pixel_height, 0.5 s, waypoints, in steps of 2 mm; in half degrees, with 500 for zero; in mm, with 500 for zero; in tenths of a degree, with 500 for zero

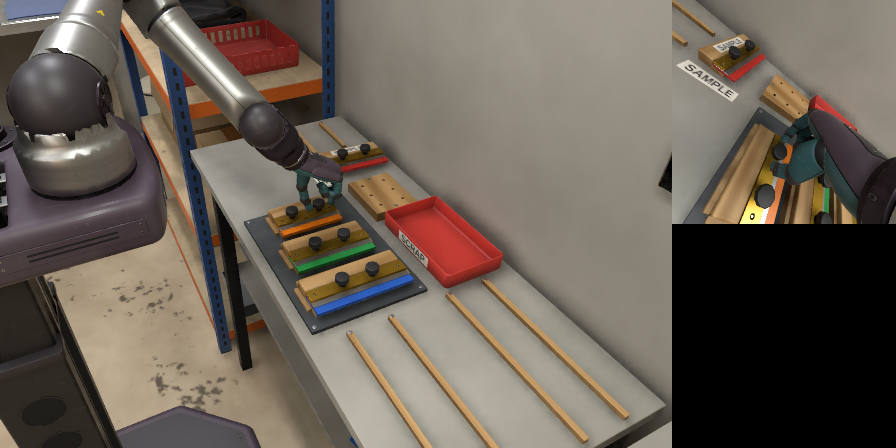R -32 651 919, 0 100 0, 90 0 44, 20, tips 15 23 125, 15 71 125, 6 45 72, -10 41 65, -22 40 58. Base. Camera 1552, 0 61 79, 100 0 0

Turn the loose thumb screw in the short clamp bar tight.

R319201451500507500494t500505500i500496500m500499501r500499500l501498502 B500500500
